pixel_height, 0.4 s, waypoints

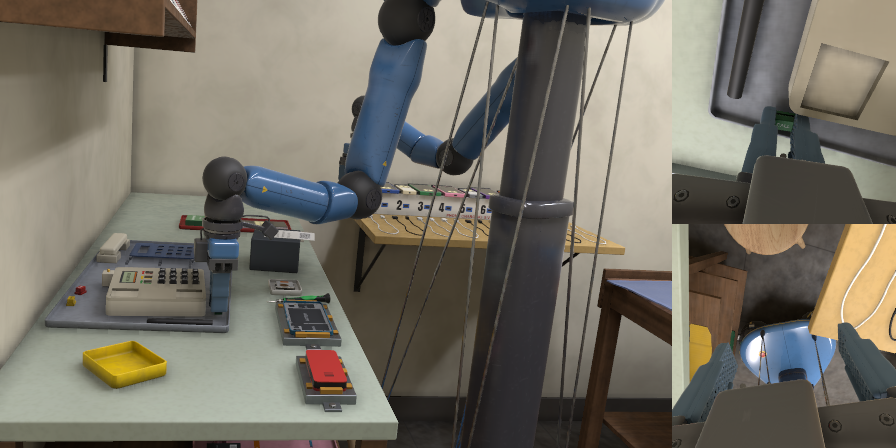R 89 305 2005, 0 100 0, 83 0 56, 94. L -175 409 1179, 0 100 0, -27 0 96, 16. Base. Camera 441, 2 21 98, 100 -8 0

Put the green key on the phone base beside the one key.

R357185136 L200273077500501499496 B500500500
